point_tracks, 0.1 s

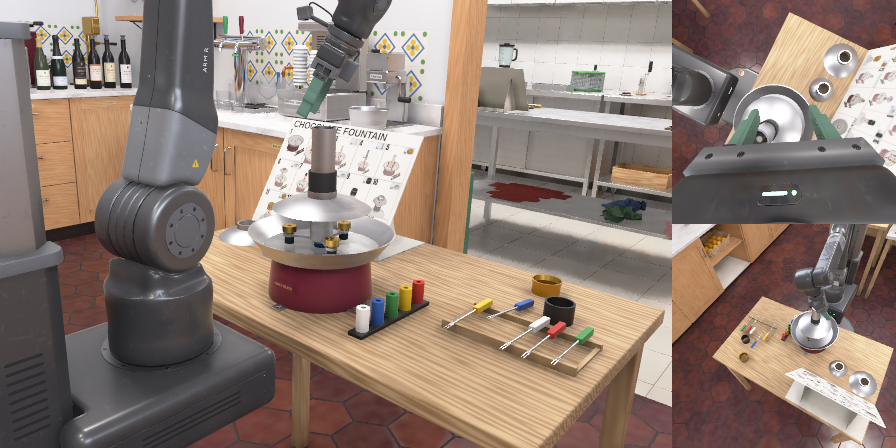R -50 -216 1118, -47 82 32, 18 -27 95, 70. Base. Camera 1219, 3 -96 -29
0: (338.4, 47.7, 1.080)
1: (302.6, 109.1, 1.075)
2: (313.2, 104.9, 1.161)
base: (0.000, 0.000, 0.000)

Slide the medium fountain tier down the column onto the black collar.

0: (321.9, 64.0, 1.128)
1: (293.6, 125.5, 1.119)
2: (299.8, 119.8, 1.206)
